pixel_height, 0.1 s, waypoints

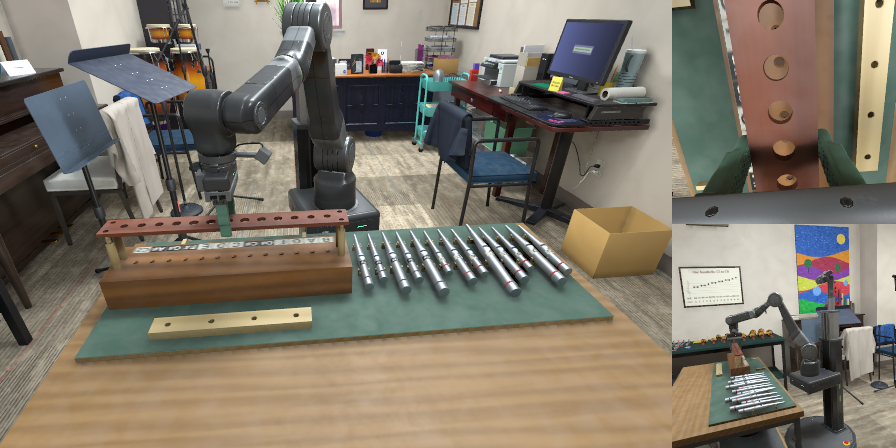R -222 375 689, 0 100 0, 10 0 -99, 58. Base. Camera 541, 0 48 88, 100 0 0

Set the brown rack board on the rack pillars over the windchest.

R228224159500499500488 B501500500
